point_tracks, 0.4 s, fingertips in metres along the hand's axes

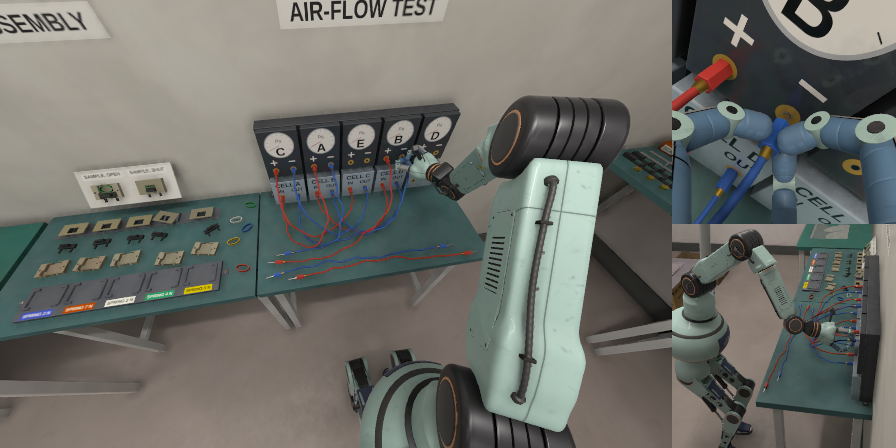R 253 -240 825, -36 -50 79, 92 -34 20, 10, tips 0 -18 133, 4 2 126, -14 8 133. Base. Head -10 54. Camera 693, 0 -59 -81
0: (425.6, 167.9, 0.731)
1: (400.1, 158.9, 0.822)
2: (407.1, 156.7, 0.828)
3 thumb: (0.000, -0.018, 0.133)
4 index: (0.004, 0.002, 0.126)
5 middle: (-0.014, 0.008, 0.133)
base: (0.000, 0.000, 0.000)
head: (-0.175, 0.943)

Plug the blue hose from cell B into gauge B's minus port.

0: (424.8, 174.3, 0.724)
1: (399.5, 163.5, 0.815)
2: (410.1, 160.2, 0.821)
3 thumb: (0.000, -0.019, 0.133)
4 index: (0.016, 0.010, 0.132)
5 middle: (-0.018, 0.010, 0.133)
head: (-0.177, 0.940)
